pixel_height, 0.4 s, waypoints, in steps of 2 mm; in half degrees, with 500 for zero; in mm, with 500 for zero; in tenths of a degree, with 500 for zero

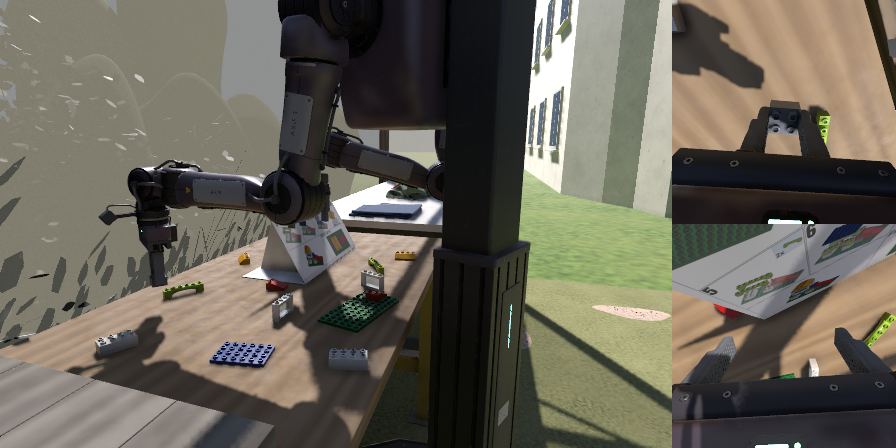R -74 202 1080, 0 100 0, 69 0 73, 110. L -398 289 882, -1 100 1, -55 -1 83, 30. Base. Camera 1106, 0 19 98, 100 1 0

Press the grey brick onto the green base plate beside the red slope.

R308219452500500500500 L231274409500485499470 B500500500
